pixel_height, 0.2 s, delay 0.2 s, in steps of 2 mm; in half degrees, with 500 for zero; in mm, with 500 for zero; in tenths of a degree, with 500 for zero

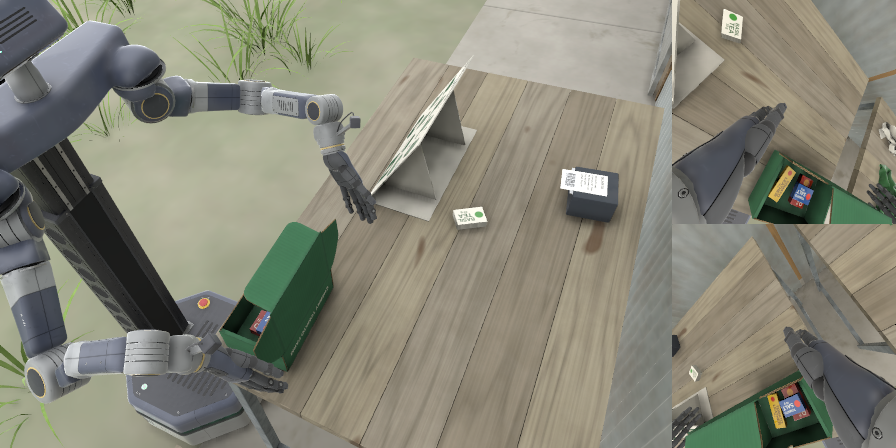R -218 885 471, 43 40 81, 40 72 -57, 29, tips 55 104 74, 27 143 97, 5 153 102, -18 145 97, -39 121 88. L -70 886 792, -33 39 -86, -69 -72 -6, 30, tips 58 -102 76, 26 -143 97, 4 -153 102, -18 -145 98, -39 -120 89. Base. Camera 1922, -7 76 64, 100 9 0

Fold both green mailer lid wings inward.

R261322518500500500499t501500500i500500500m500500500r500500500l499503497 L323225517500500500499t498499499i500500500m500500500r500500500l500498497 B500500500
